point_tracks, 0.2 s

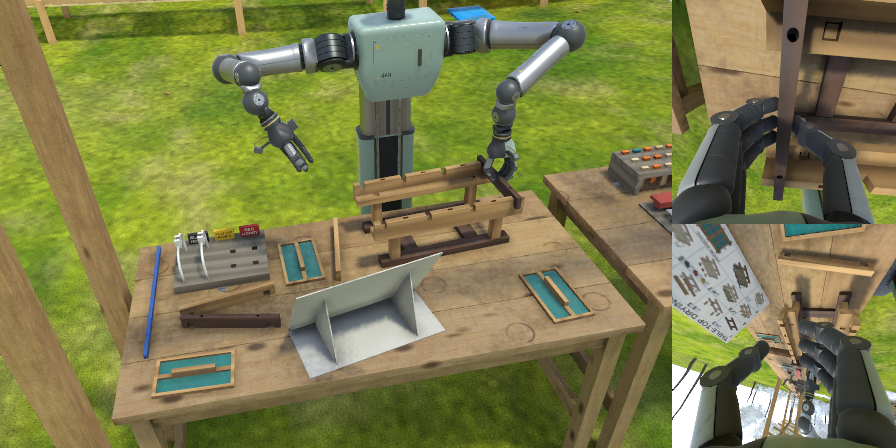R -99 -180 1740, 58 75 30, -8 -32 94, 34, tips 0 -26 145, 23 25 147, 0 25 146, -23 25 146. L 556 -163 1965, 9 81 58, -97 21 -14, 10, tips 0 15 145, 23 -13 146, 0 -13 146, -23 -13 146. Base. Camera 1251, -6 -81 -59
0: (278.2, 132.0, 1.704)
1: (302.7, 165.7, 1.715)
2: (302.3, 161.7, 1.766)
3: (0.000, -0.026, 0.145)
4: (0.023, 0.025, 0.147)
5: (0.000, 0.025, 0.146)
6: (-0.023, 0.025, 0.146)
10: (500.1, 144.3, 1.894)
11: (493.3, 176.2, 1.962)
12: (501.4, 174.5, 1.967)
13: (0.000, 0.015, 0.145)
14: (0.023, -0.013, 0.146)
15: (0.000, -0.013, 0.146)
16: (-0.023, -0.013, 0.146)
base: (0.000, 0.000, 0.000)

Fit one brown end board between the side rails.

0: (278.3, 132.0, 1.704)
1: (302.8, 165.7, 1.715)
2: (302.4, 161.6, 1.766)
3: (0.000, -0.027, 0.145)
10: (499.9, 145.2, 1.897)
11: (494.4, 176.8, 1.965)
12: (499.8, 175.6, 1.968)
13: (0.000, -0.012, 0.132)
14: (0.023, 0.004, 0.138)
15: (0.000, 0.001, 0.140)
16: (-0.023, 0.005, 0.138)
